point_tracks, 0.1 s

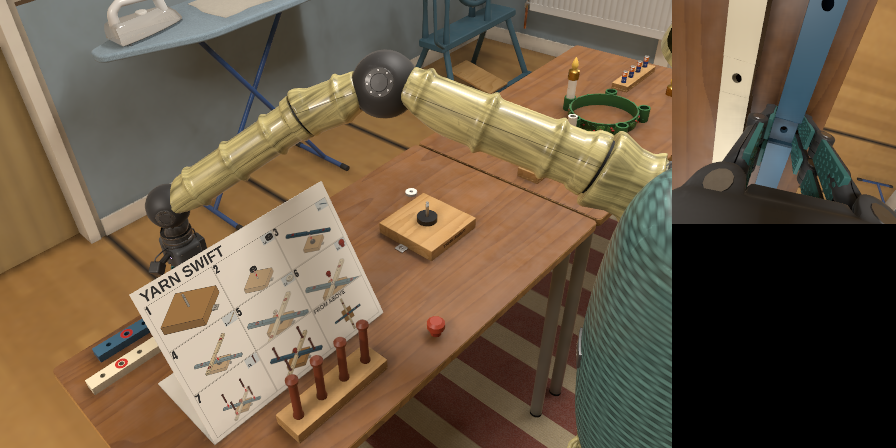R -306 146 1390, 9 79 61, -67 -41 62, 30. Base. Camera 959, -9 -79 -61
0: (180.6, 248.1, 1.317)
1: (199.9, 295.8, 1.374)
2: (187.7, 284.9, 1.405)
base: (0.000, 0.000, 0.000)

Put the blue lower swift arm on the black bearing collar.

0: (180.2, 245.6, 1.312)
1: (195.7, 290.2, 1.380)
2: (190.8, 285.9, 1.392)
